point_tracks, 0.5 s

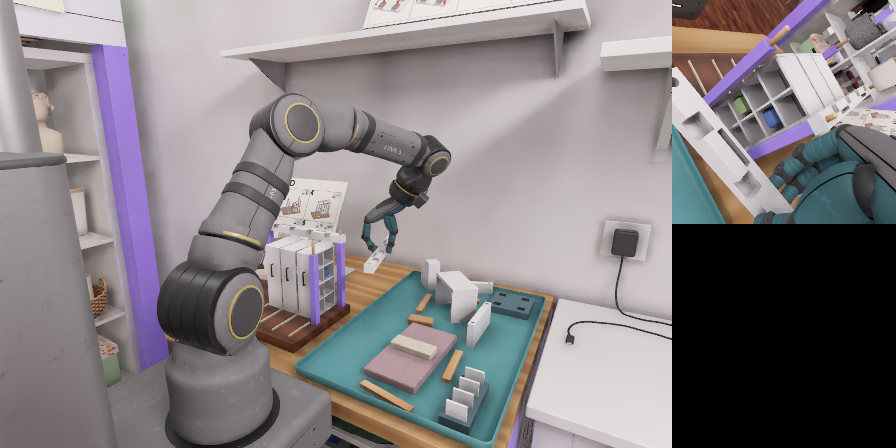R 98 51 866, 12 94 33, -94 0 34, 15, tips 13 26 105, 20 54 105, 5 54 105. Base. Camera 438, -2 -97 -26
0: (376.1, 192.8, 0.827)
1: (389.1, 247.2, 0.860)
2: (373.1, 246.9, 0.872)
3: (0.013, 0.026, 0.105)
4: (0.020, 0.054, 0.105)
5: (0.005, 0.054, 0.105)
base: (0.000, 0.000, 0.000)

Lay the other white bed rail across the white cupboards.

0: (350.6, 153.3, 0.803)
1: (358.9, 210.1, 0.847)
2: (349.3, 211.0, 0.846)
3: (0.014, 0.032, 0.103)
4: (0.020, 0.052, 0.105)
5: (0.005, 0.052, 0.104)
